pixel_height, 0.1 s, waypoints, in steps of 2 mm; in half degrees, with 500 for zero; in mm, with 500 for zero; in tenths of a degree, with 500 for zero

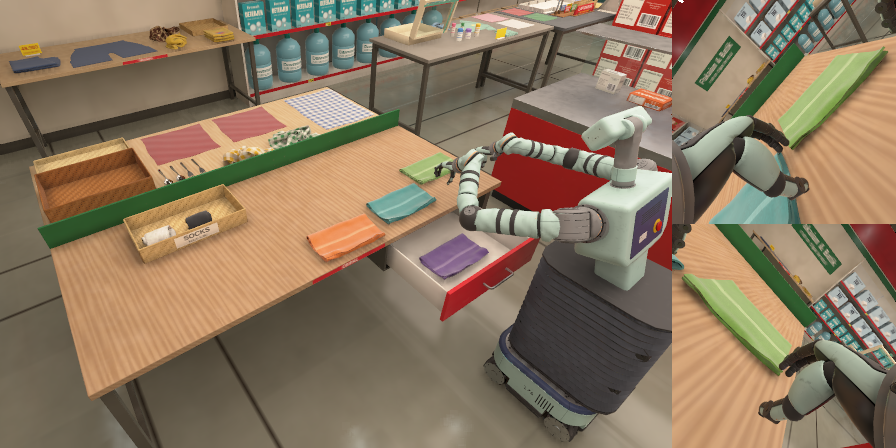R 653 986 1624, -10 98 14, -57 -18 80, 48, tips 13 9 105, 18 70 105, 3 70 105. L 476 983 1494, -11 98 14, 58 18 -80, 48, tips 13 -9 104, 18 -70 106, 3 -70 105. Base. Camera 1814, 0 64 77, 100 0 0

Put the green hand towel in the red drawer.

R467160409507500505499t500499500i500501500m500501500 L435174410507500505500t500501500i500499500m500500500 B499500500
